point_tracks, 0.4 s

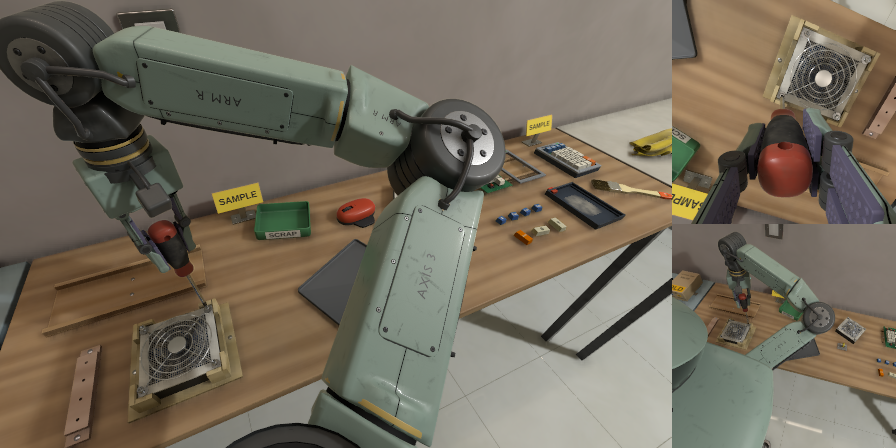R -232 31 437, 0 72 69, -72 48 -50, 31. Base. Head -20 44. Camera 538, 0 -72 -70
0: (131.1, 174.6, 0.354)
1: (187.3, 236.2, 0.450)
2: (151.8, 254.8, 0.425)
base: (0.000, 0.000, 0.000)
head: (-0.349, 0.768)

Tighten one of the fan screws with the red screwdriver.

0: (133.2, 180.6, 0.360)
1: (186.5, 245.4, 0.448)
2: (155.4, 253.0, 0.438)
